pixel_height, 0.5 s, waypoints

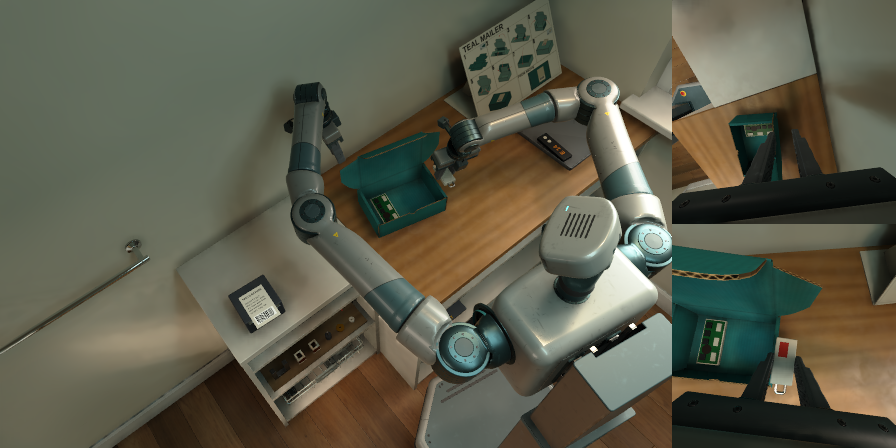R 223 1332 1040, -10 95 28, 93 -1 37, 37. L -100 1215 1038, 19 98 9, -46 1 89, 30. Base. Camera 1455, -7 84 55, 100 9 0

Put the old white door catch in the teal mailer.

R403193063500497501491 L336154240 B500500500
